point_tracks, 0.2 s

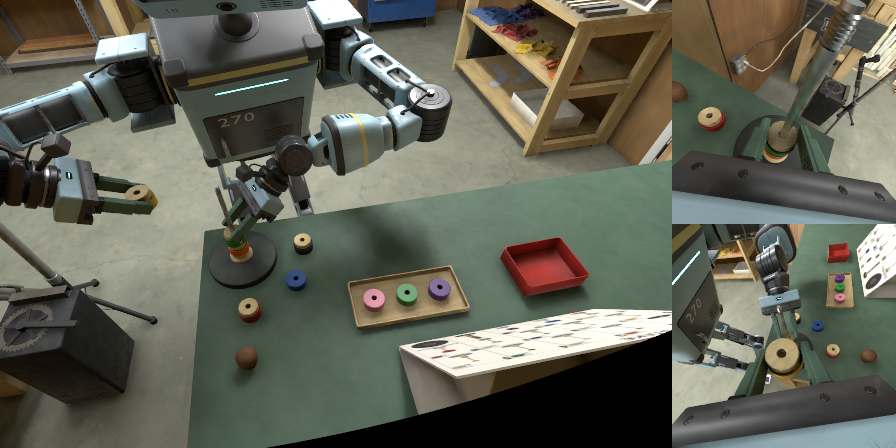R -337 -44 634, 70 9 71, 51 63 -58, 44. L -224 10 792, -66 72 21, -50 -64 59, 38. Camera 709, -3 -66 -75
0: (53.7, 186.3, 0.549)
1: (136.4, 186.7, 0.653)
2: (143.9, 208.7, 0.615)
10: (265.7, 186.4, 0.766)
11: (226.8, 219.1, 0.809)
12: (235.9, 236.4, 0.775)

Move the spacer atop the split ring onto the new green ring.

0: (53.7, 186.4, 0.549)
1: (137.3, 189.4, 0.648)
2: (143.0, 205.9, 0.620)
10: (265.6, 184.9, 0.762)
11: (227.3, 219.5, 0.802)
12: (234.9, 233.8, 0.774)
